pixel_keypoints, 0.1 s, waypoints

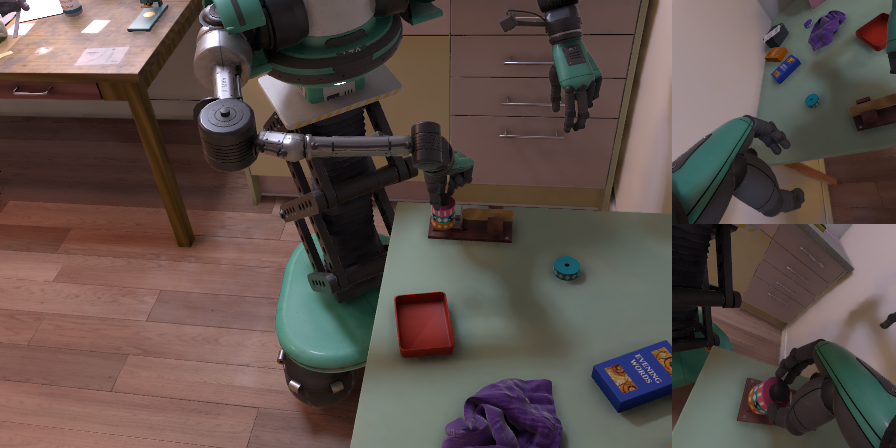R 203 -54 1387, 11 74 66, 45 -63 63, 34, tips 15 22 124, 24 71 125, 6 71 125, -10 41 65, -22 39 58. L 435 -207 1376, 12 74 67, -19 -64 74, 54, tips 15 -12 124, 24 -81 126, 6 -81 125, -10 -41 66, -21 -39 60. Base. Camera 993, -10 -74 -67

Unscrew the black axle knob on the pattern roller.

R603381500593467504615446496t500499500m500500500r500500501l500500501 L732254500t500500500i500499500m500500500r501500500l500500500 B501500500
